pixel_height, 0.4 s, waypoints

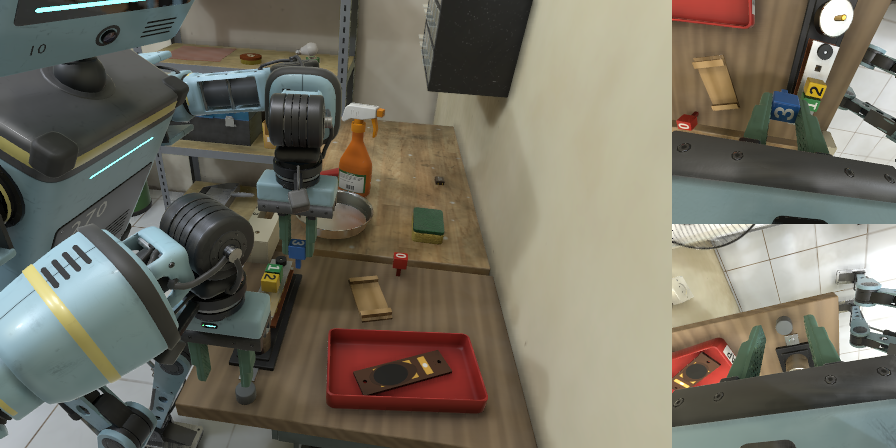R -119 463 359, -1 100 0, -99 -1 13, 44. L -42 416 566, 0 100 0, -99 0 14, 26. Base. Camera 563, 2 55 84, 100 -4 0

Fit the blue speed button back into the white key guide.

R224371100 L265269113500499501496 B500500500
